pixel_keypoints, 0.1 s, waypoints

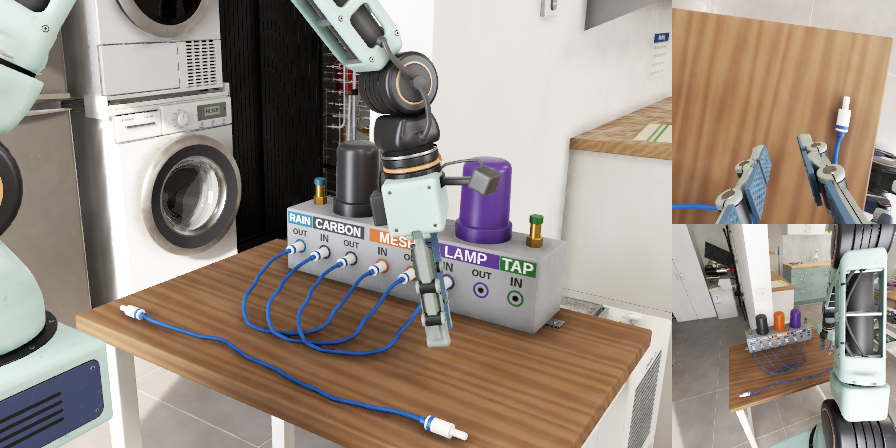R 120 114 829, 19 95 26, -21 30 -93, 32. Base. Camera 1209, 0 -96 -29

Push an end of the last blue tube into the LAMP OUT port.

R584551433610693423588722427 B499500500
